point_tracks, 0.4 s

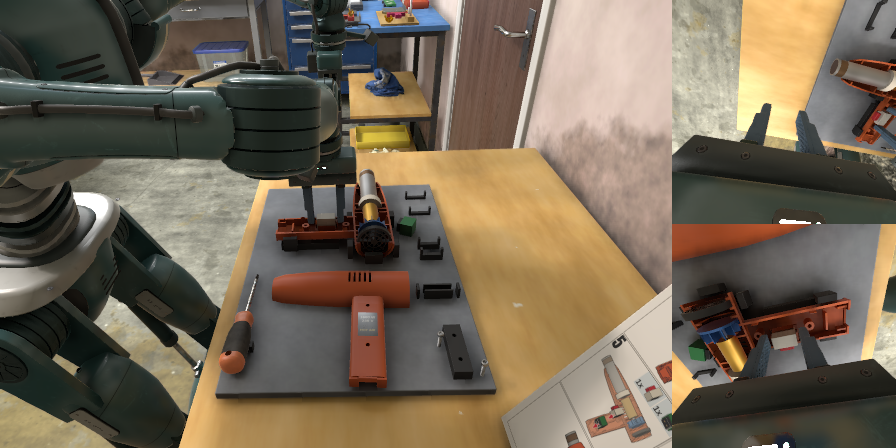R -18 -16 788, 4 82 57, -100 4 2, 41. L -8 -248 940, 4 82 57, 0 57 -82, 36. Base. Camera 497, -4 -82 -57
0: (320.4, 152.4, 0.719)
1: (341.8, 213.0, 0.787)
2: (307.6, 214.5, 0.788)
10: (328.5, 46.9, 0.871)
11: (331.1, 111.0, 0.917)
12: (331.4, 101.6, 0.963)
base: (0.000, 0.000, 0.000)

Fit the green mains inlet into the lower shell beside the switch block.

0: (320.0, 147.4, 0.713)
1: (341.6, 208.9, 0.782)
2: (307.1, 210.4, 0.783)
10: (333.9, 49.7, 0.856)
11: (335.7, 115.1, 0.900)
12: (336.8, 104.7, 0.948)
